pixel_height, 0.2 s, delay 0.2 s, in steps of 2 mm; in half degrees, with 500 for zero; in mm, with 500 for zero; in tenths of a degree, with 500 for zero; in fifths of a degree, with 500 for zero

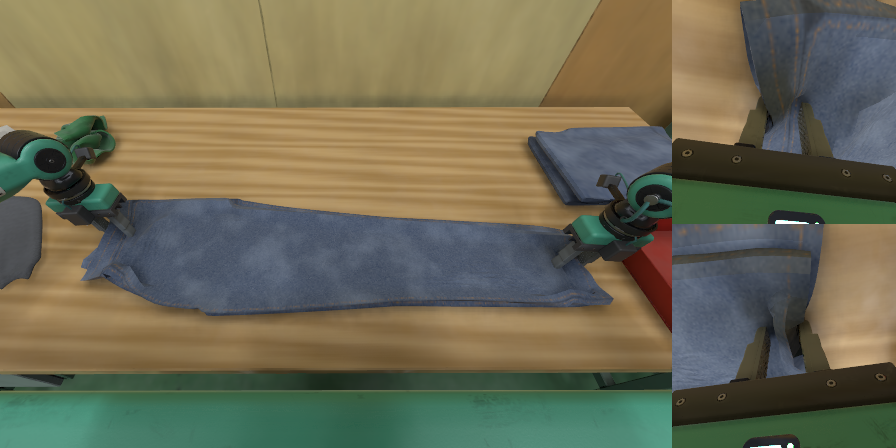R 471 520 307, -9 100 0, 100 9 -1, 31. L -472 519 386, 9 100 0, 100 -9 0, 31. Base. Head 0 52. Camera 1336, 0 79 62, 100 0 0

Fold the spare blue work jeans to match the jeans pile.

R564262406500500500497 L123232405500500500497 E500500
